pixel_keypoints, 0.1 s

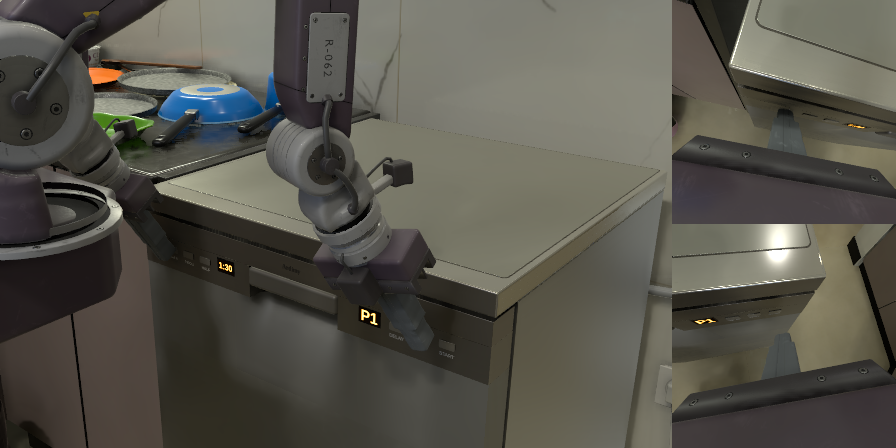R 91 123 904, 44 72 54, 77 0 -63, 0. L -257 38 1223, 37 66 65, 79 14 -60, 0. Camera 1230, 1 -94 -35

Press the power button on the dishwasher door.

R537552502573663503591666500 L282457496331539497322536497
